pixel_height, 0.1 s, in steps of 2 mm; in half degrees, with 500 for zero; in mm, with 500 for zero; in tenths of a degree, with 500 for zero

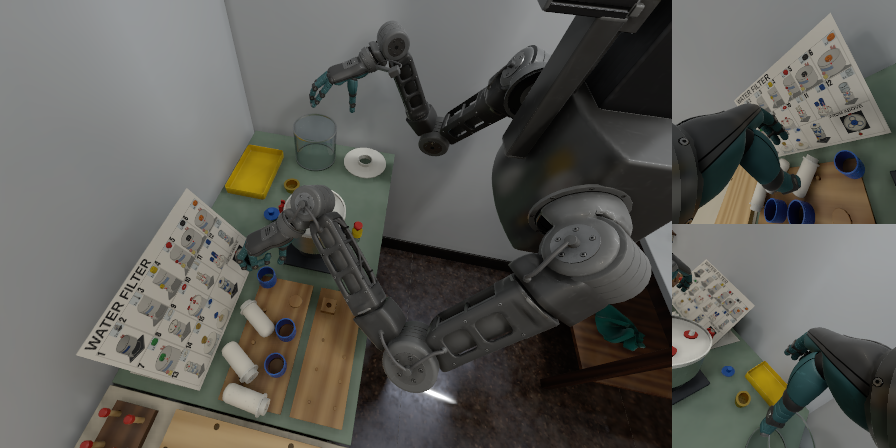R 11 524 774, -25 97 -4, -95 -25 -16, 96, tips 15 -12 123, 21 106 124, 4 106 125, -13 107 122. L -150 665 341, -8 98 -19, 97 12 22, 58, tips 15 -11 124, 23 -84 125, 6 -84 125, -10 -40 66. Base. Camera 1638, 3 82 57, 100 -3 0

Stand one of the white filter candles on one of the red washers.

R332105557t500500500r500500500 L255279478490484503499t500501500i500501500m500500500r500500500 B500500500
